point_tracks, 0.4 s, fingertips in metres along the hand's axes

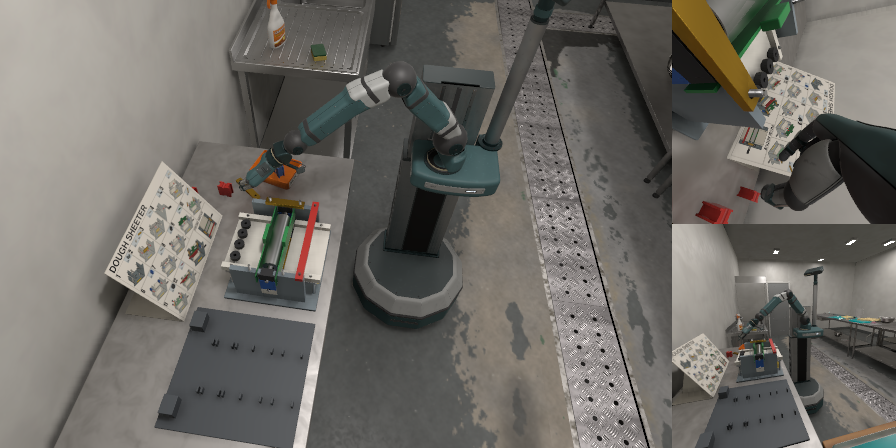R -296 -140 1478, -56 12 82, -58 65 -49, 23, tips 15 21 125, 15 73 126, 7 43 74. Base. Camera 1305, 2 -59 -80
0: (261.7, 173.5, 1.379)
1: (250.7, 177.3, 1.488)
2: (242.0, 185.0, 1.467)
3 thumb: (0.015, 0.021, 0.125)
4 index: (0.015, 0.073, 0.126)
5 middle: (0.007, 0.043, 0.074)
base: (0.000, 0.000, 0.000)

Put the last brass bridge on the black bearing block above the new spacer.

0: (255.4, 162.4, 1.458)
1: (248.1, 165.3, 1.571)
2: (238.8, 171.7, 1.552)
3 thumb: (0.015, 0.020, 0.125)
4 index: (0.015, 0.074, 0.126)
5 middle: (0.007, 0.043, 0.073)
